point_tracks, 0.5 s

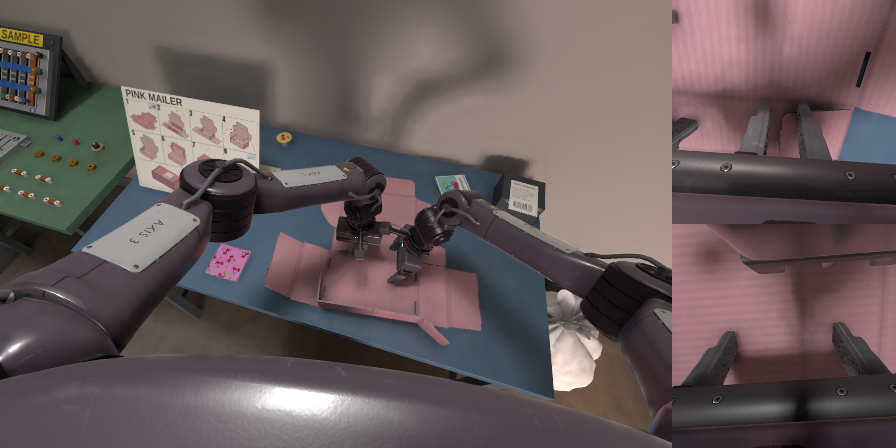R 156 108 816, -26 49 83, 14 -83 53, 90. L 58 68 824, 0 52 85, -99 -14 9, 23. Base. Head 7 57. Camera 1542, 0 -54 -84
0: (413.3, 243.5, 0.716)
1: (391.2, 281.2, 0.786)
2: (392.9, 244.8, 0.845)
10: (359.1, 225.5, 0.721)
11: (348.3, 246.6, 0.826)
12: (363.9, 249.0, 0.822)
base: (0.000, 0.000, 0.000)
head: (0.122, 1.000)

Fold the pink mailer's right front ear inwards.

0: (413.0, 246.9, 0.724)
1: (391.7, 284.0, 0.795)
2: (393.3, 247.7, 0.853)
10: (356.5, 248.2, 0.694)
11: (335.0, 263.7, 0.804)
12: (373.6, 269.4, 0.794)
head: (0.124, 1.000)
